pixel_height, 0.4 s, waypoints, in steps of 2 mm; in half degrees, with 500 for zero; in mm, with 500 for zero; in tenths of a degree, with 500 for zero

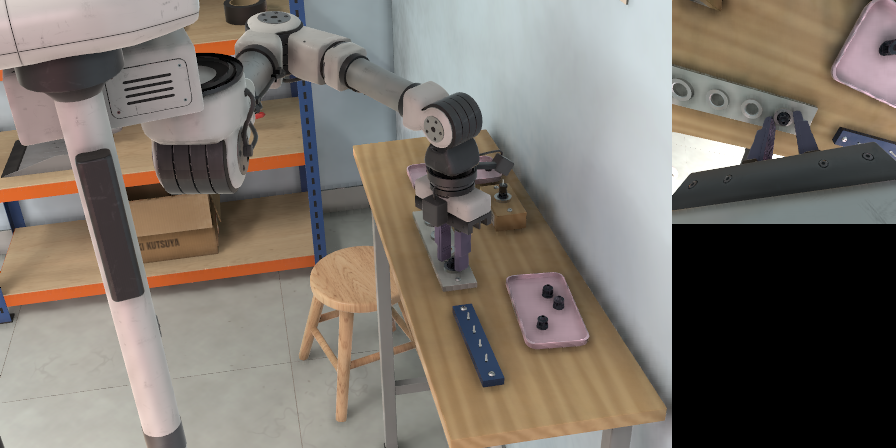R 123 748 1100, 1 100 0, 61 -1 -79, 26. Base. Camera 1579, -4 52 85, 100 7 0

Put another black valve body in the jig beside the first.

R453248424500500500501 B500500500
